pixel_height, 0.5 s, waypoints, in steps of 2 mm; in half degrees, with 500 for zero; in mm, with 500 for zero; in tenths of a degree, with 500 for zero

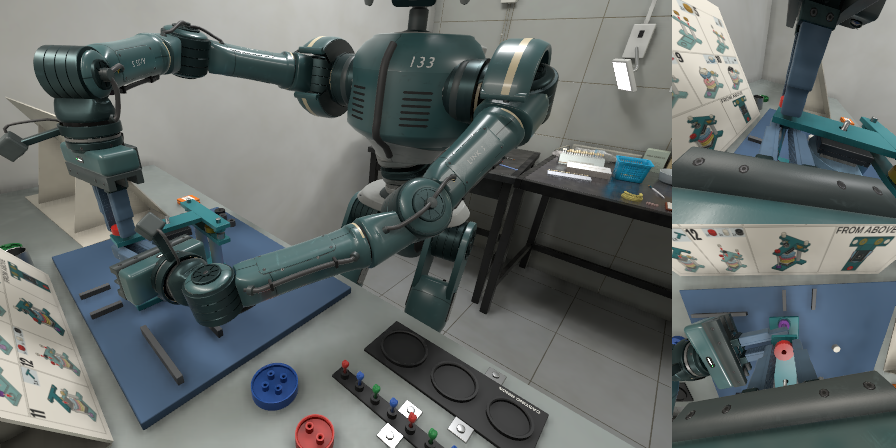R -317 245 454, 0 100 0, -84 0 54, 25. L -315 286 452, -83 5 56, 56 0 83, 13. Base. Camera 1249, 1 46 89, 100 -3 0

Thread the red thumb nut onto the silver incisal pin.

R119225501501630500477 L127248481500500500487 B500500500
